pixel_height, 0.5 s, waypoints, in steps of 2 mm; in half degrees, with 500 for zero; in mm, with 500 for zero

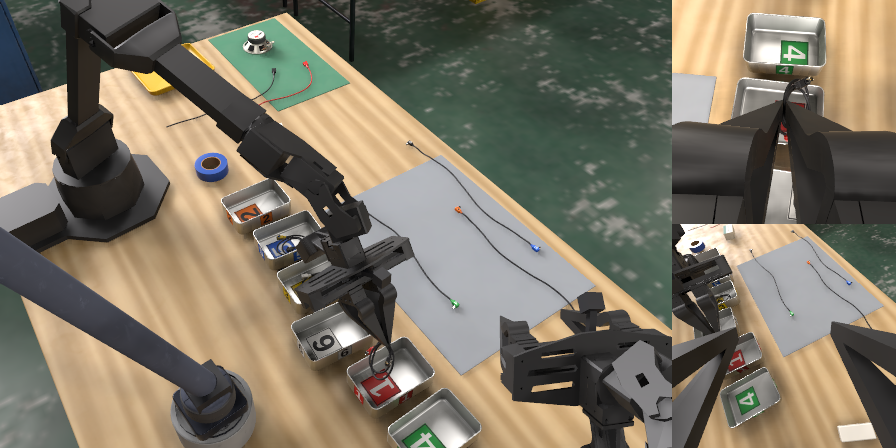R 204 525 341, -18 58 79, 98 7 17, 66. L 57 652 405, 35 78 -52, -82 -1 -58, 2. Camera 1594, 0 74 67, 100 0 0

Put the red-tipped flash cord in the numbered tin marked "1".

R536323534500500500500 L387343469501500500498
